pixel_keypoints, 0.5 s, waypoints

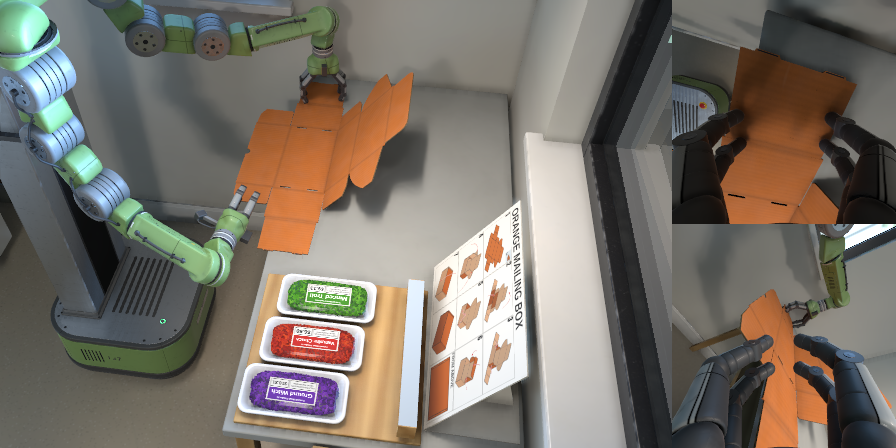R -226 -65 1754, 25 -65 71, 37 -62 -70, 22, tips 18 -19 146, 18 19 147, -18 19 147, -18 -19 147. L -39 -390 2085, -1 66 75, 99 -8 8, 90, tips 18 53 147, 18 -53 147, -18 -53 146, -18 52 147. Base. Camera 2104, 1 -66 -75

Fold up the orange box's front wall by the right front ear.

R391516535406477533405457531t500499500i500500500m500500500r500500500 L486260504504308504468312504t500500500i500501501m500502501r500505500 B501500500
